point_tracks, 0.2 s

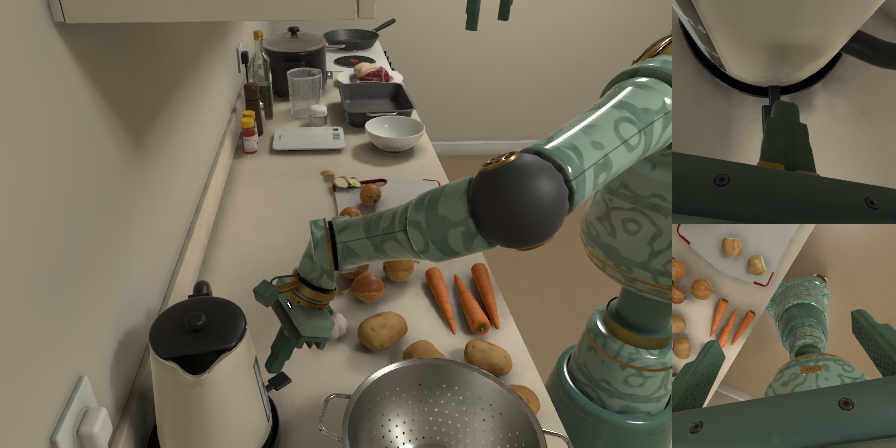R 290 -391 1026, 1 85 53, 68 -39 62, 110. L -91 209 805, -42 86 30, -45 -48 75, 0. Camera 676, 0 -85 -53
0: (497.1, -52.9, 0.963)
1: (469.6, 23.1, 0.986)
2: (504.0, 12.6, 1.066)
10: (306.0, 297.0, 0.769)
11: (271.4, 358.2, 0.812)
12: (276.3, 367.2, 0.797)

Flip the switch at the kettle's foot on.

0: (497.2, -52.9, 0.963)
1: (469.6, 23.1, 0.986)
2: (504.1, 12.7, 1.066)
10: (307.2, 303.4, 0.775)
11: (272.7, 363.6, 0.819)
12: (277.7, 372.7, 0.804)
